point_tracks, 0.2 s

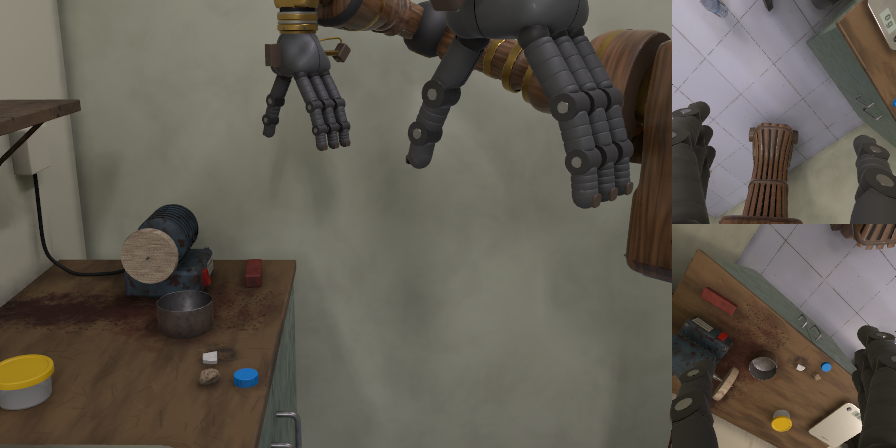R -55 -140 1029, 1 96 28, 69 20 -69, 126, tips 0 -75 145, 23 74 147, 0 74 147, -23 74 147. L 119 -45 481, 1 96 28, -70 -20 69, 126, tips 0 76 145, 23 -74 147, 0 -74 147, -23 -74 147. Camera 1228, -1 -96 -28
0: (297.2, 50.1, 0.995)
1: (268.8, 126.5, 1.080)
2: (332.0, 136.6, 0.979)
3: (0.000, -0.075, 0.145)
4: (0.023, 0.074, 0.147)
5: (0.000, 0.074, 0.147)
6: (-0.023, 0.074, 0.147)
10: (513.7, -18.4, 0.447)
11: (421.6, 147.6, 0.531)
12: (601.2, 175.6, 0.430)
13: (0.000, 0.076, 0.145)
14: (0.023, -0.074, 0.147)
15: (0.000, -0.074, 0.147)
16: (-0.023, -0.074, 0.147)

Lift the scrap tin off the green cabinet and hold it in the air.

0: (297.0, 50.4, 0.995)
1: (268.6, 126.8, 1.080)
2: (331.7, 136.9, 0.979)
3: (0.000, -0.074, 0.145)
4: (0.023, 0.073, 0.147)
5: (0.000, 0.073, 0.147)
6: (-0.023, 0.073, 0.147)
10: (513.1, -17.7, 0.447)
11: (421.1, 148.3, 0.531)
12: (600.6, 176.4, 0.431)
13: (0.000, 0.075, 0.145)
14: (0.023, -0.073, 0.147)
15: (0.000, -0.073, 0.147)
16: (-0.023, -0.073, 0.147)
